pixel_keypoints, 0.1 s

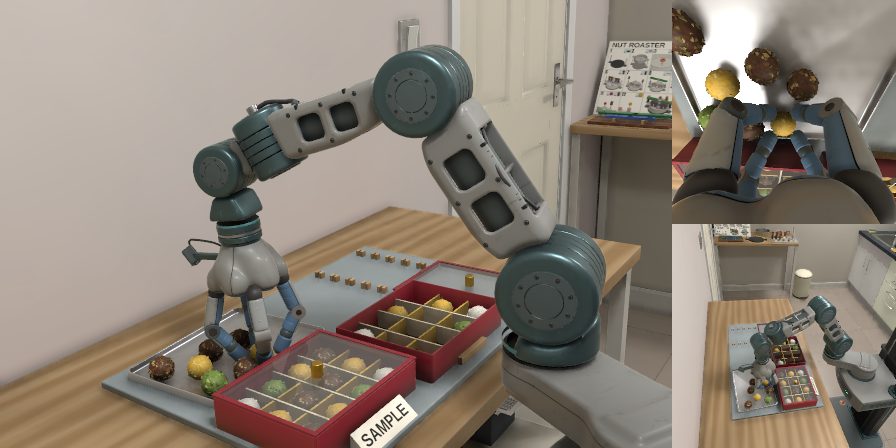R -106 174 1051, 14 96 25, 96 -20 21, 35, tips 0 -27 157, 26 0 157, 0 27 157, -27 0 157. Base. Camera 520, -5 -95 -30

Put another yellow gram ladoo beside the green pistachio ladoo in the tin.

R410563500407688501440677499t500503500i496500500m500495500r504500500 B500500500
